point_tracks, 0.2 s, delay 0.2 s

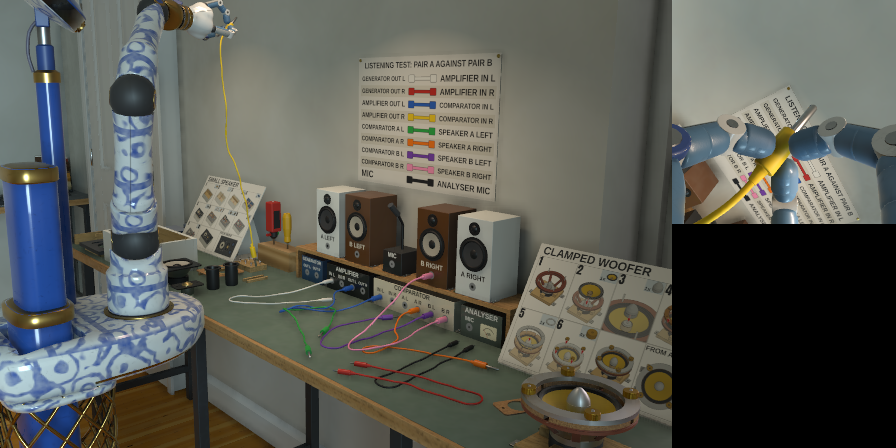R -285 -529 1865, 61 -9 79, 71 -39 -59, 12, tips 0 -15 132, 11 6 131, -13 8 132. Base. Camera 642, 0 -98 -20
0: (193.9, 19.1, 1.770)
1: (224.6, 28.7, 1.875)
2: (232.0, 21.9, 1.856)
3: (0.000, -0.015, 0.132)
4: (0.011, 0.006, 0.131)
5: (-0.013, 0.008, 0.132)
base: (0.000, 0.000, 0.000)

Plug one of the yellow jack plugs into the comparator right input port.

0: (194.7, 29.5, 1.780)
1: (233.6, 36.9, 1.863)
2: (237.1, 32.7, 1.848)
3: (0.000, -0.009, 0.129)
4: (0.009, 0.005, 0.131)
5: (-0.006, 0.002, 0.126)
